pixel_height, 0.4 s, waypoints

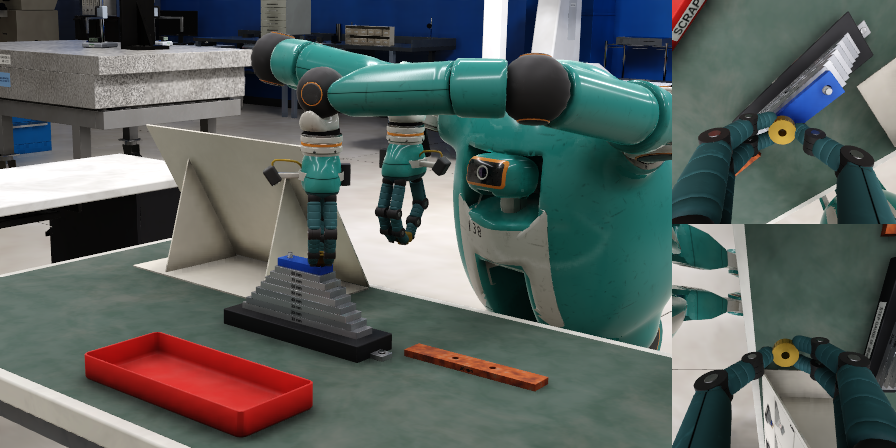R 114 371 1651, 1 100 1, -61 1 -79, 18, tips 0 -18 145, 12 17 146, -12 17 146. L -20 366 1481, -1 100 0, -8 0 100, 15, tips 0 17 144, 12 -15 146, -12 -15 145. Base. Camera 499, 0 21 98, 100 -1 0

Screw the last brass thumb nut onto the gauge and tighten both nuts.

R403231128500500500485t500508497i500492497m500493498 L319251135500513500485t500466480i500529485m500527486 B500500500
